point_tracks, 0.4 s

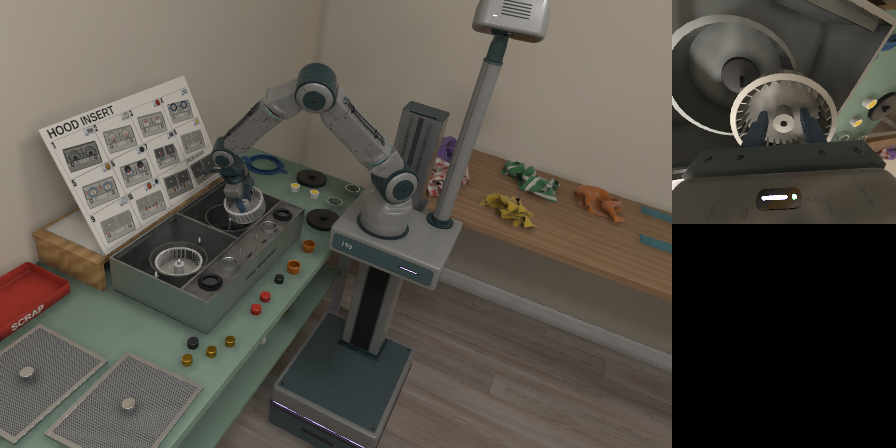R -289 -62 1611, 11 64 76, 12 -77 63, 46. Base. Camera 1834, 16 -82 -56
0: (234.0, 176.6, 1.520)
1: (241.7, 211.1, 1.591)
2: (246.4, 195.8, 1.632)
base: (0.000, 0.000, 0.000)

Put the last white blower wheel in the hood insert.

0: (234.1, 176.7, 1.520)
1: (243.3, 205.8, 1.605)
2: (244.8, 201.1, 1.618)
